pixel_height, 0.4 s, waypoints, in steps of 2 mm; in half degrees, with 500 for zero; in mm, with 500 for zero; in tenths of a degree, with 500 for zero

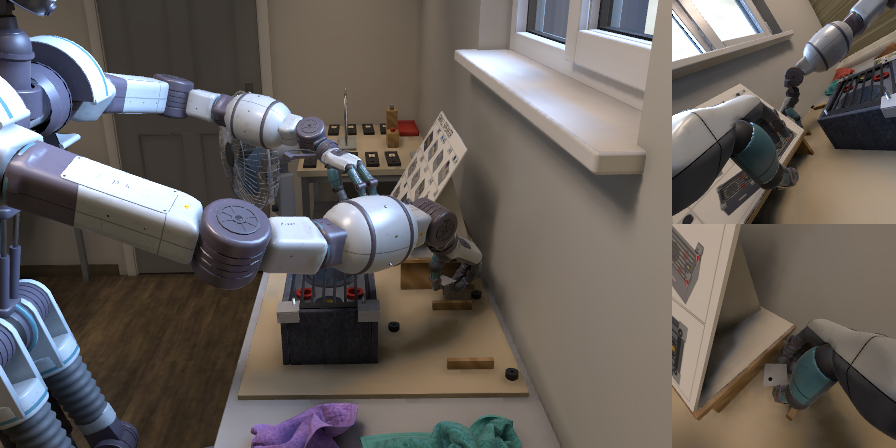R 244 679 1339, -17 92 34, 94 6 33, 34, tips 21 30 153, 34 88 155, 9 82 154. L 42 555 1541, 31 88 -35, -57 47 67, 58, tips 22 -18 153, 34 -97 155, 9 -97 155. Base. Camera 1588, -1 37 93, 100 3 0

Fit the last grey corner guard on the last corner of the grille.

R448278460501502500485t502506499i499492498m500500500 L357204516500501501501t500500500i500500500 B500500500
